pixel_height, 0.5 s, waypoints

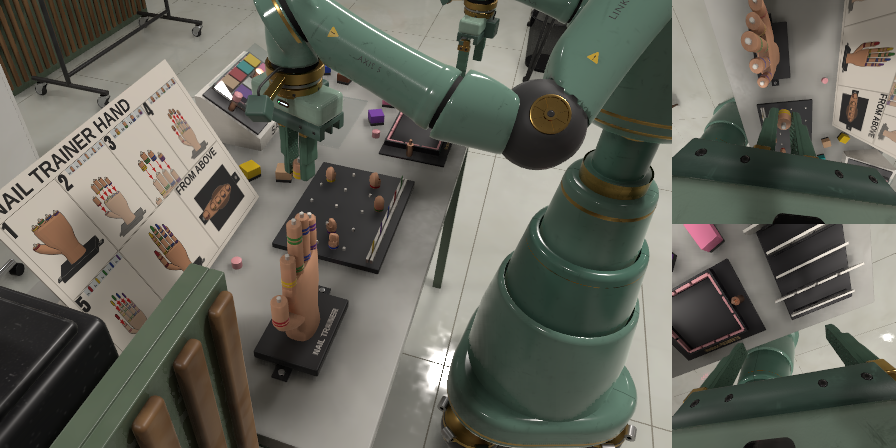R 311 586 1208, 0 100 0, 49 0 87, 110. L -45 445 615, 0 100 1, -79 0 62, 17. Base. Camera 693, 1 67 75, 100 -1 0

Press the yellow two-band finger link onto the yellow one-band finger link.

R468064107 L288195268501472500483 B500500500
